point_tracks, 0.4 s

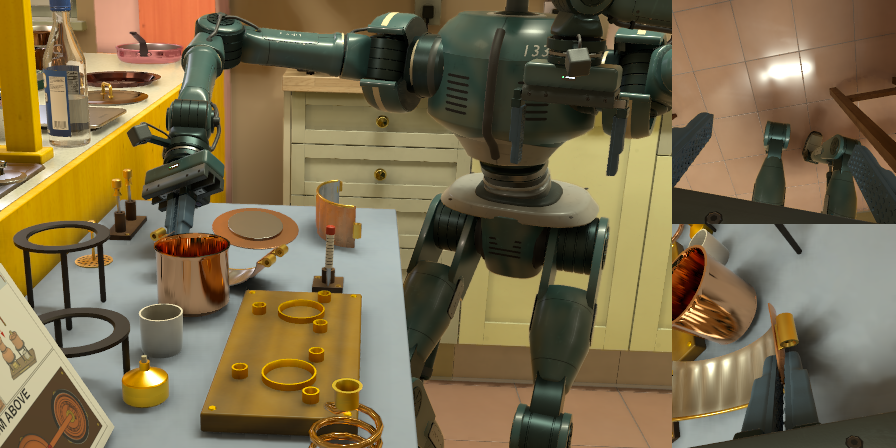R -218 19 1175, 0 84 -54, -87 27 41, 4. L 289 -82 1087, -2 95 31, -90 -15 41, 110. Base. Camera 427, 2 -95 -31
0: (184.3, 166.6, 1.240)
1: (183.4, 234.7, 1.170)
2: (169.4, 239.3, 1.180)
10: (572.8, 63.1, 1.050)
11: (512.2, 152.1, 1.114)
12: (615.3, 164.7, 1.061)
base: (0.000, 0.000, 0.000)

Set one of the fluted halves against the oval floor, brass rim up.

0: (185.1, 117.8, 1.222)
1: (183.6, 185.3, 1.155)
2: (172.2, 189.8, 1.164)
10: (572.9, 63.0, 1.051)
11: (512.2, 152.0, 1.114)
12: (615.4, 164.6, 1.061)
